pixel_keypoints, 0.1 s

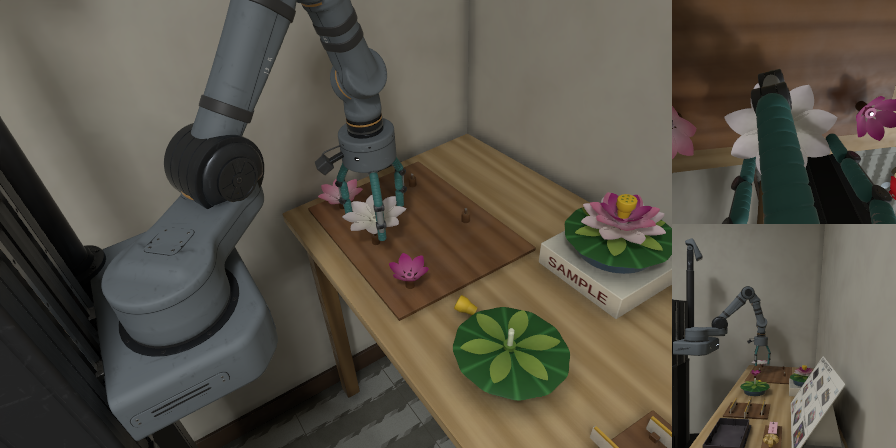R 82 -14 985, 15 77 62, 90 15 -41, 107. Base. Camera 699, -15 -77 -62

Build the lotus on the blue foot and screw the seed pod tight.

R543408454520480457579494458
